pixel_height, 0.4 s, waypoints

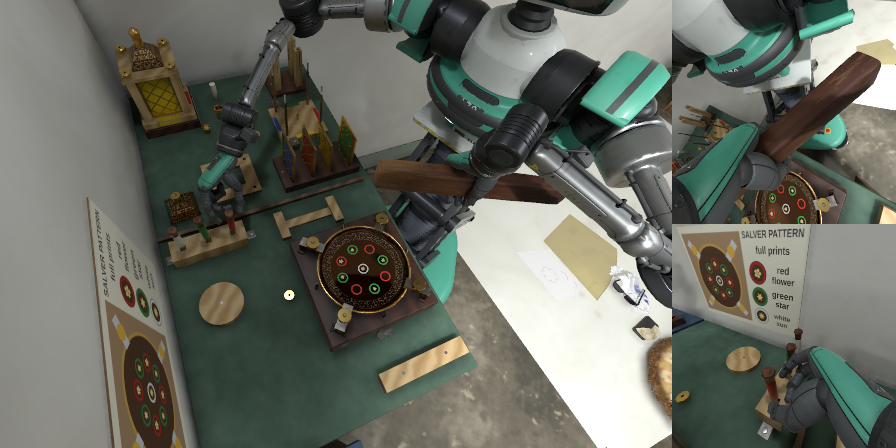R -200 702 424, 28 82 -50, -84 -5 -54, 20, tips 18 22 124, 21 75 125, 5 40 109, -10 38 59, -21 38 55. L 281 518 352, -1 96 -29, -18 -29 -94, 0, tips 18 -53 119, 21 -62 125, 4 -55 123, -12 -55 120, -26 -64 109. Base. Camera 805, 7 86 50, 100 -8 0

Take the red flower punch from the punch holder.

R222207108489499485499t501500500i500500500m500500500r500500500l500500501 L464203288500500500500t502486492i499512496m500500500l501502500 B500500500
